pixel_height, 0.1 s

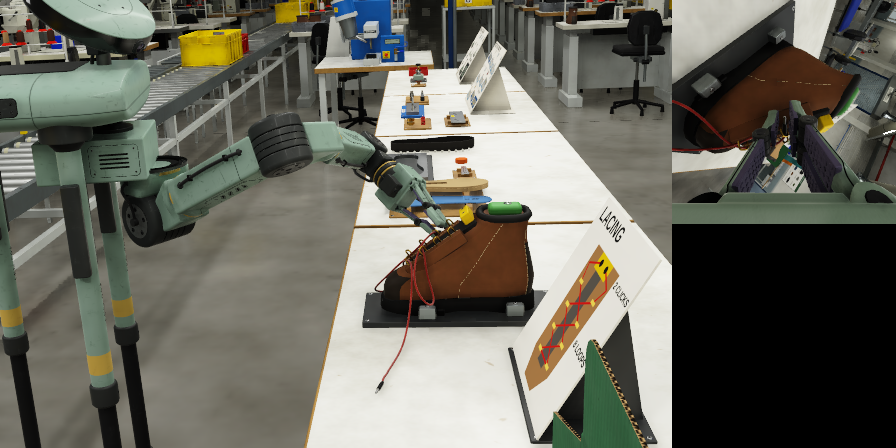R 170 497 1587, 51 46 -73, 60 -79 -8, 13. Base. Camera 647, -1 29 96, 100 5 0

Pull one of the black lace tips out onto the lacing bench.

R437228147500500500500 B500500500
